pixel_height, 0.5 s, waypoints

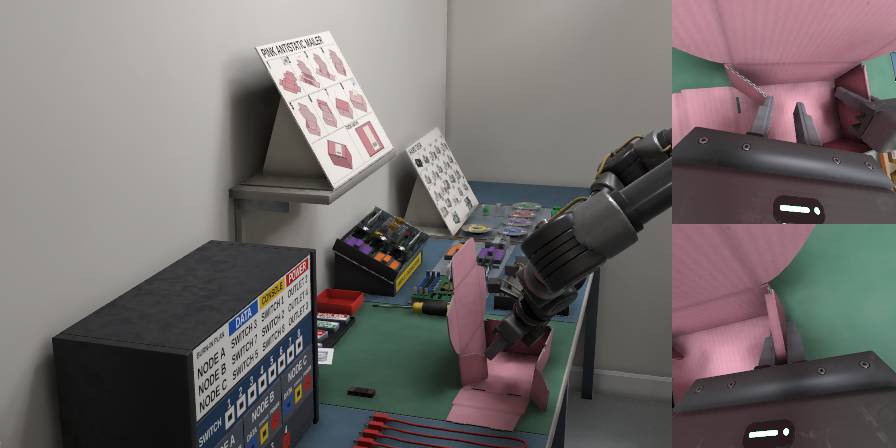R 347 789 1898, -53 82 22, 38 0 93, 9. L 308 745 1752, -38 77 51, 66 -16 74, 29. Base. Camera 814, 0 27 96, 100 1 0

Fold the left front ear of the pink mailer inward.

R501342021501501502497 L542350100486501463471 B500500500
